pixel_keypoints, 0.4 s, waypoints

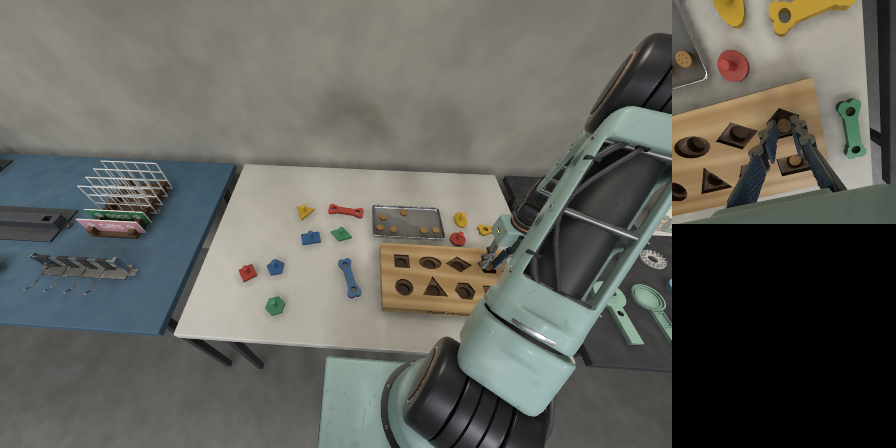R 454 112 793, 1 62 79, 100 5 -5, 23. Base. Camera 750, 0 -61 -79

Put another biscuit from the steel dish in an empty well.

R673520500644555500662556499
